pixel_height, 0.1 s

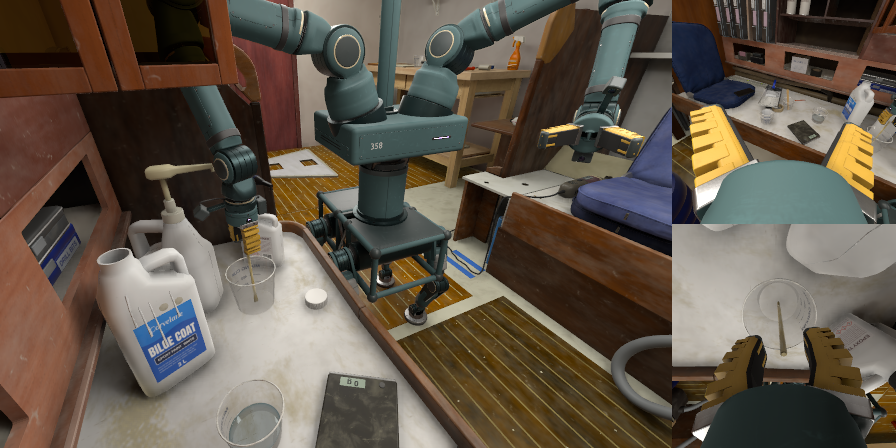R -220 399 622, -6 100 4, -65 -7 76, 42. L 444 148 548, -63 7 -77, -77 6 64, 87. Camera 592, 0 49 87, 100 0 0

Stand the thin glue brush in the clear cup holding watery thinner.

R245247175500500500499 L584144445500500500501
